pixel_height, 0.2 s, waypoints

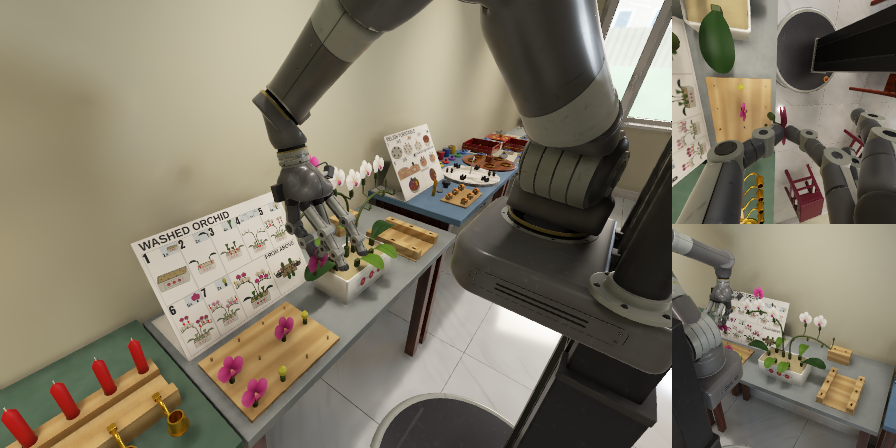R -31 361 556, 23 96 -17, 74 -28 -61, 0, tips 0 -12 175, 30 95 176, 0 10 178, -30 95 176. Base. Camera 642, 1 48 88, 100 -3 0

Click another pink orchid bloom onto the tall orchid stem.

R318217336499498497500t500522489i500500500m500464479r500500500 B500500500
